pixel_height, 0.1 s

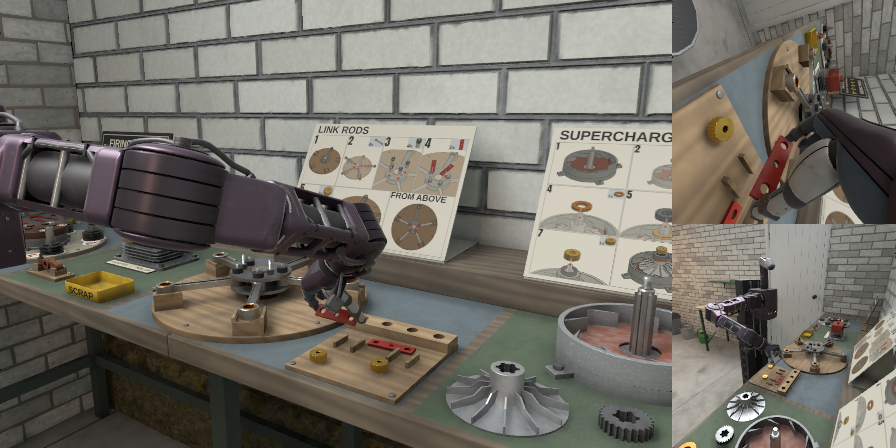R -2 313 807, 34 82 46, -80 0 59, 48, tips 13 -2 105, 13 81 106, 5 37 57, -8 33 51, -18 33 46. Base. Camera 384, 0 22 98, 100 1 0

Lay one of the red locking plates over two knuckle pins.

R320272121490518509486t500507501i500494501m500500498r500500499l500500499 B500500500
